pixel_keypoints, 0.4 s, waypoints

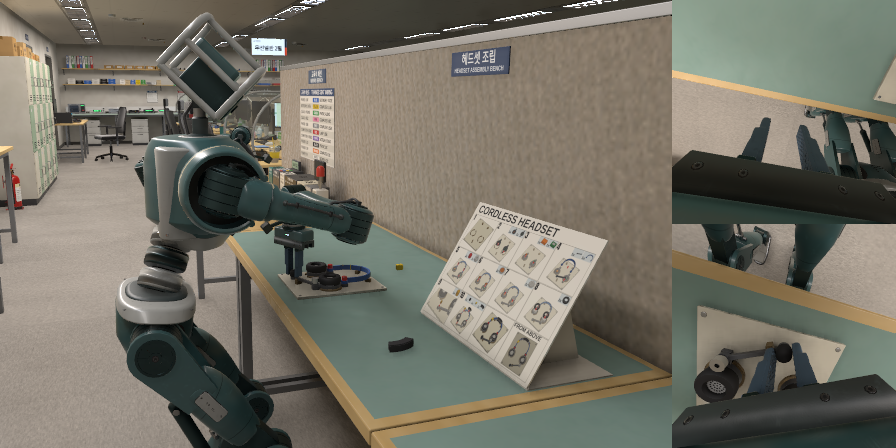R -116 130 1697, -1 98 21, -74 -15 66, 23. L -291 -70 1953, 0 98 21, 30 20 -93, 37. Base. Camera 517, 0 -98 -21

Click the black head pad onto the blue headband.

R457502499464569498451563501 L407409500 B500500500
